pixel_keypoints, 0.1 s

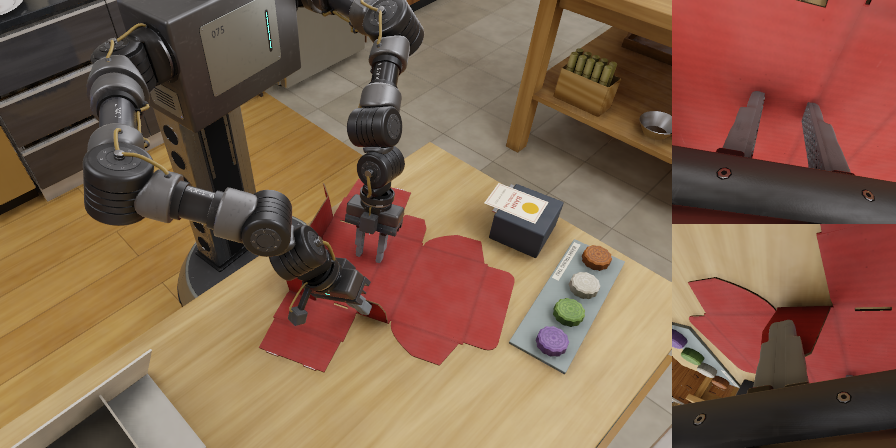R 51 156 1055, 55 52 65, -75 -4 66, 0. L 72 62 1207, -7 84 54, 91 27 -30, 35. Base. Camera 938, -3 -69 -73

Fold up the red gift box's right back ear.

R498567523538609521528606524 L538476507545553507519540508 B500500500
